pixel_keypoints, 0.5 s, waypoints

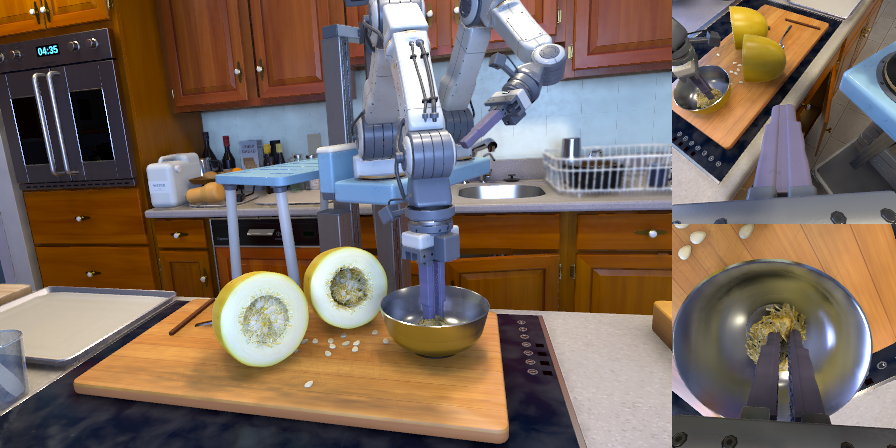R 147 141 704, 8 97 21, 81 -18 55, 7. L 263 -164 931, -72 68 -14, -35 -17 92, 0. Camera 363, -7 -97 -22

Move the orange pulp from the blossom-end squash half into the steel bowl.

R594522500581646486610628513 L670319500626376503634376497
